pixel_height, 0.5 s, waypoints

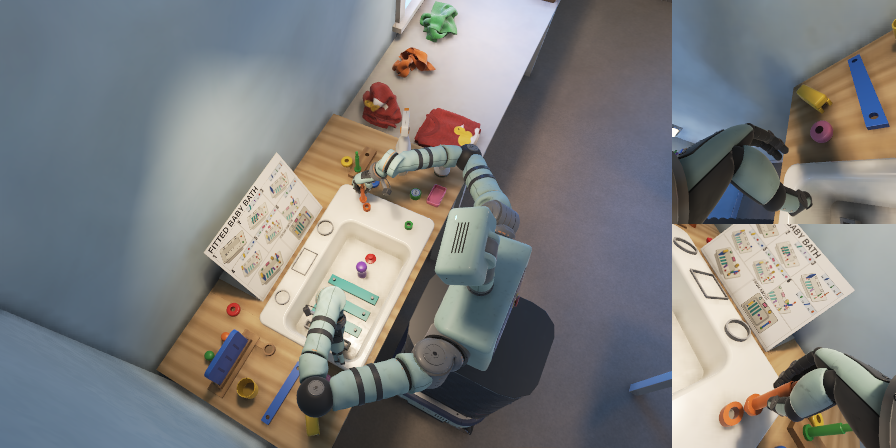R -13 1400 871, 0 100 0, -97 0 24, 9, tips 13 29 104, 17 51 105, 3 50 105. L -106 1422 320, 1 100 0, -18 0 98, 53, tips 13 -6 104, 18 -72 105, 4 -73 105. Base. Camera 1597, -7 88 47, 100 8 0

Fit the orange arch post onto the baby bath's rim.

R364192195502500500491t500508498i500494498m500498499 L336348175t500500500i500500500m500500500 B500500500
